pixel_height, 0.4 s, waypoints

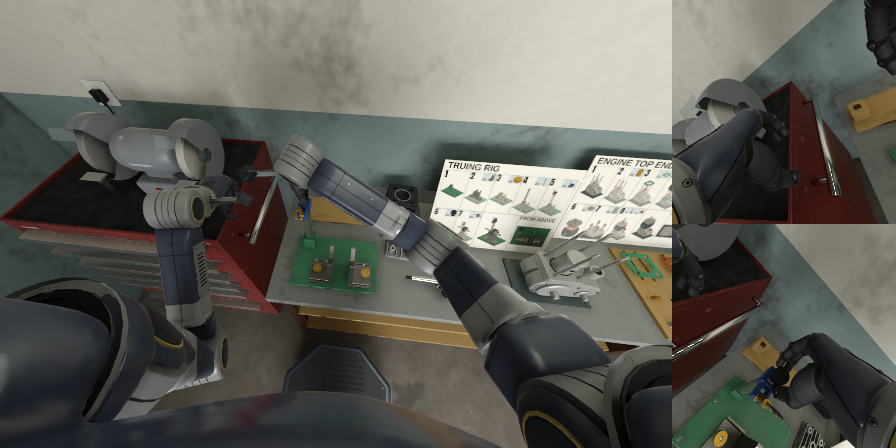R -90 460 410, 0 100 0, -13 0 99, 25, tips 15 27 124, 24 66 125, 6 67 125, -10 41 58, -22 40 52. L -281 474 392, -5 97 22, 15 23 -96, 56, tips 15 -12 125, 24 -82 125, 7 -83 125, -10 -40 66, -22 -39 59. Base. Camera 731, 0 82 57, 100 0 0

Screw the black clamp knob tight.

R302195270500401500505t499498500i500503500m500502500r500500500l500500500 L232203257500500500501t500500500i500500500m500500500r500500500l500500500 B500500500
